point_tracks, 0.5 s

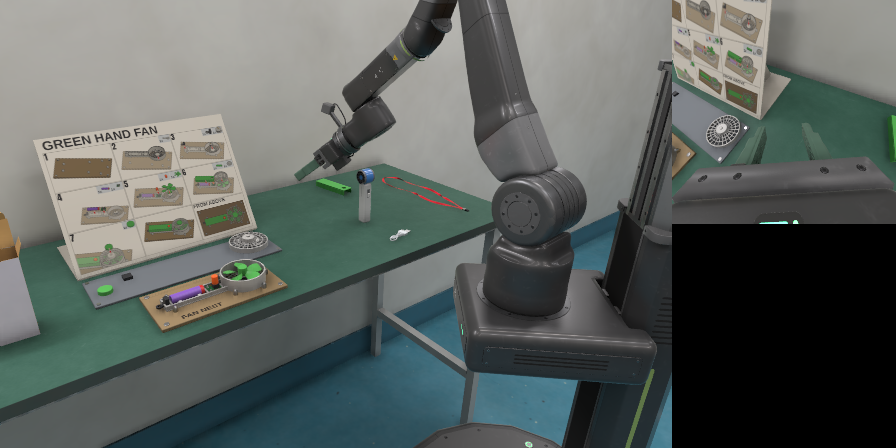R -76 -130 1251, -74 47 49, 33 -38 86, 50. Base. Camera 1335, 0 -91 -41
0: (340.2, 143.8, 1.192)
1: (298.6, 174.5, 1.220)
2: (309.4, 166.2, 1.281)
base: (0.000, 0.000, 0.000)

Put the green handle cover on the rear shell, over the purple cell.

0: (352.7, 134.0, 1.279)
1: (314.5, 160.3, 1.327)
2: (328.9, 153.8, 1.382)
